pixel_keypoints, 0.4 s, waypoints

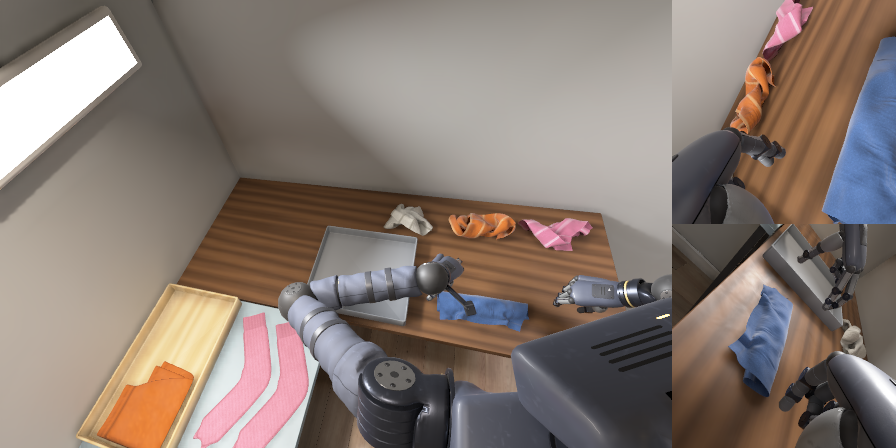R 610 216 864, 12 45 89, -94 -23 24, 24, tips 15 20 124, 15 74 125, 6 44 74, -10 41 66, -21 39 60. L 306 169 941, 2 51 86, -74 59 -33, 96, tips 15 12 123, 23 -105 124, 6 -106 125, -10 -40 66, -22 -39 60. Base. Camera 972, -14 -61 -78

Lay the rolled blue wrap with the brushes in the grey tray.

R757604500742626499720617501t500500500i500500500m500500500r500500500l500500500 L637565490616616483631572491t500490503i500506501m500504501r500500500l501500499 B500500500
